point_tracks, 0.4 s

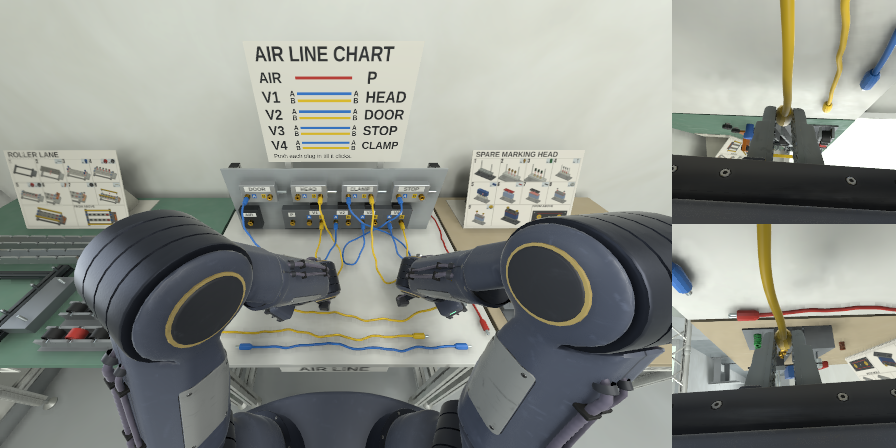R 326 203 597, 72 41 56, -17 -67 72, 14. L -189 207 595, -72 40 57, -20 67 -72, 14. Base. Camera 626, 0 -74 -67
0: (436.5, 287.9, 0.530)
1: (461.2, 305.2, 0.585)
2: (454.0, 293.5, 0.609)
10: (291.2, 290.8, 0.527)
11: (261.0, 307.0, 0.583)
12: (266.5, 295.2, 0.607)
base: (0.000, 0.000, 0.000)

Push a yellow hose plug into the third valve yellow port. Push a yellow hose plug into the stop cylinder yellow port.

0: (428.7, 271.1, 0.475)
1: (446.9, 279.3, 0.557)
2: (440.7, 273.1, 0.569)
10: (285.6, 272.2, 0.475)
11: (260.6, 279.4, 0.558)
12: (266.1, 273.5, 0.570)
